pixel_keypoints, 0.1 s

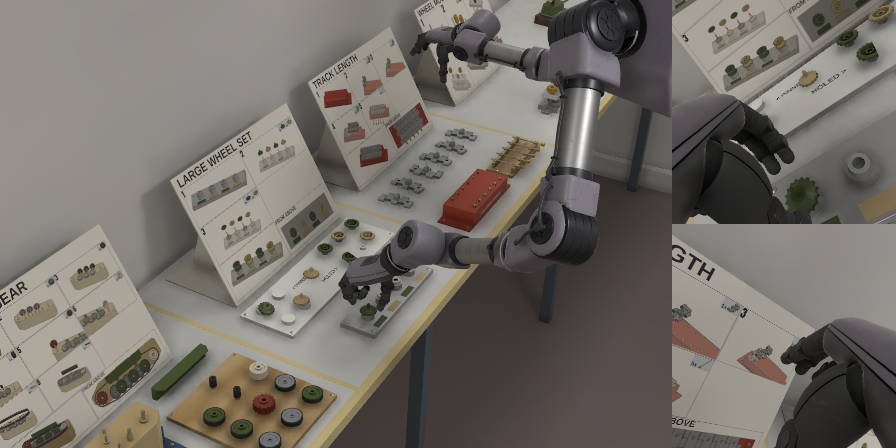R 242 -411 2556, -18 63 75, -55 -70 45, 96, tips 15 -12 123, 26 105 124, 5 106 125, -16 106 122, -40 102 103. L 64 155 2015, -3 82 58, 89 29 -36, 42, tips 14 -18 124, 23 -76 125, 5 -75 125, -11 -40 66, -27 -38 60. Base. Camera 1274, 1 -84 -54

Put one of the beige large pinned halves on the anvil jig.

R604207500 L519524498530603497504588498t500500500i500499500m500500500r500500499l500500500 B500500500
